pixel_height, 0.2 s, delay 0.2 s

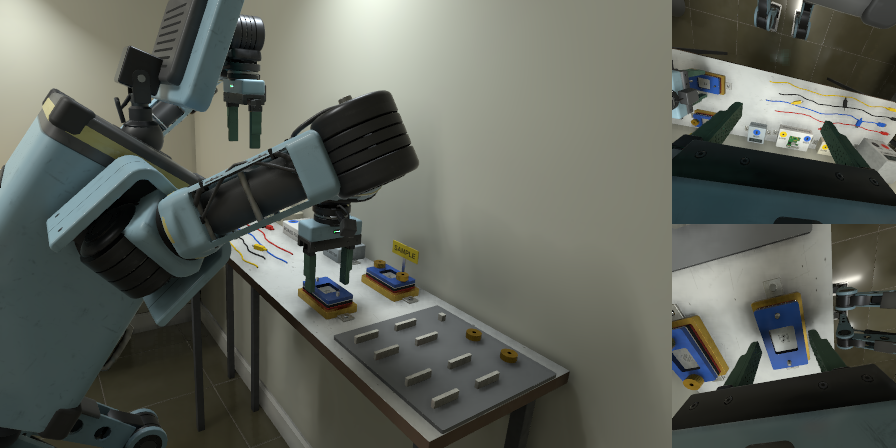R 3 355 798, 0 100 0, -84 0 -55, 66. L -190 119 980, 0 100 0, -54 0 84, 110. Base. Camera 402, 2 29 96, 100 -5 0

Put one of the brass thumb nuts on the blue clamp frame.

R346271074500501500494 L243138283 B500500500
